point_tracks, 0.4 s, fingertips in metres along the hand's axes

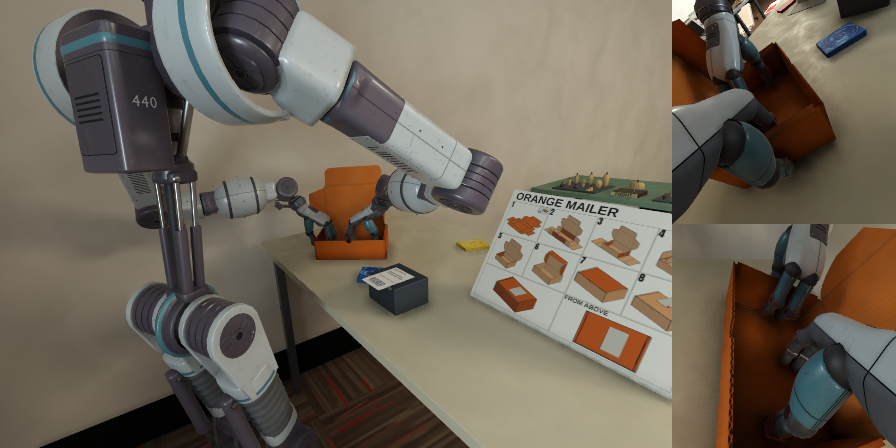R 104 81 1277, 10 94 32, -76 -14 63, 77, tips 23 7 153, 31 104 154, 6 105 154. L -60 84 1308, 9 95 29, -98 3 20, 6, tips 21 -51 152, 30 -77 153, 6 -78 152. Base. Camera 481, -9 -95 -29
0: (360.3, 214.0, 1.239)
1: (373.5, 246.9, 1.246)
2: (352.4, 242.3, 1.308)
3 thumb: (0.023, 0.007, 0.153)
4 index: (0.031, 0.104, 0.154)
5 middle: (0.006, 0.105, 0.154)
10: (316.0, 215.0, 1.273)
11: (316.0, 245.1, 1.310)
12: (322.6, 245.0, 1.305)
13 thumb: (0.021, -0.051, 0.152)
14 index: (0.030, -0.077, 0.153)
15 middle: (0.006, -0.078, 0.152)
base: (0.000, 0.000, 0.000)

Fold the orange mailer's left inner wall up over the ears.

0: (361.3, 219.6, 1.243)
1: (374.2, 252.2, 1.252)
2: (353.8, 247.5, 1.312)
3 thumb: (0.021, 0.012, 0.153)
4 index: (0.030, 0.105, 0.155)
5 middle: (0.006, 0.105, 0.155)
10: (317.5, 216.1, 1.276)
11: (318.2, 246.2, 1.312)
12: (323.3, 246.1, 1.308)
13 thumb: (0.023, -0.063, 0.148)
14 index: (0.030, -0.075, 0.153)
15 middle: (0.006, -0.077, 0.153)
